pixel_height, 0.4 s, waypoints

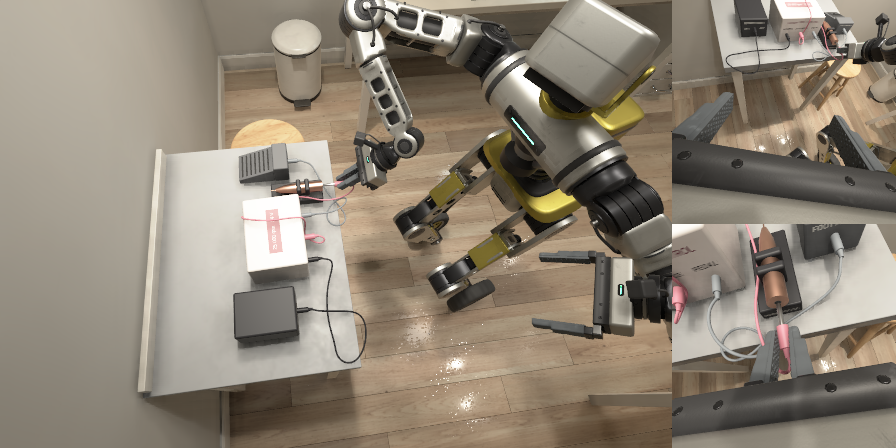R 43 852 517, -70 71 -9, -12 0 99, 13. L 376 624 171, -75 61 26, 31 -2 95, 110. Base. Camera 903, 3 91 42, 100 -3 0

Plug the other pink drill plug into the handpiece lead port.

R339181050500500501487 B500500500
